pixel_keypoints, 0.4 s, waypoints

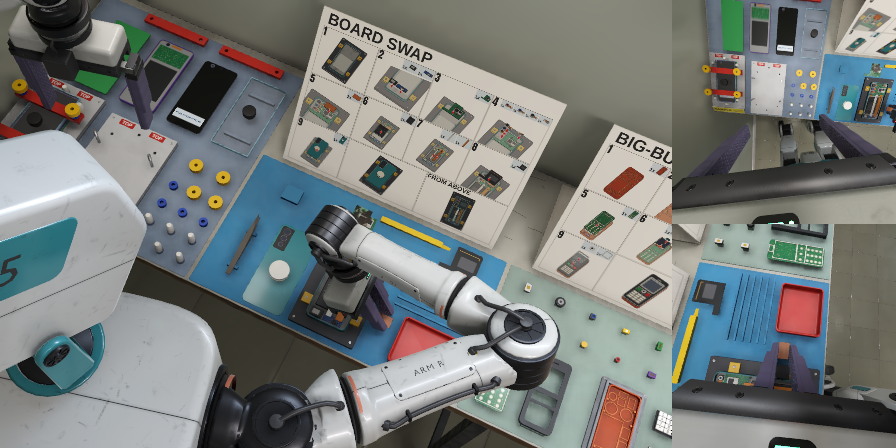R 77 156 1219, 32 56 76, -42 81 -41, 19. L -333 -162 1009, -7 43 90, 98 21 -2, 128. Base. Camera 2031, 7 -43 -90

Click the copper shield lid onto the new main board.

R523561481548603482540630483 L240244500
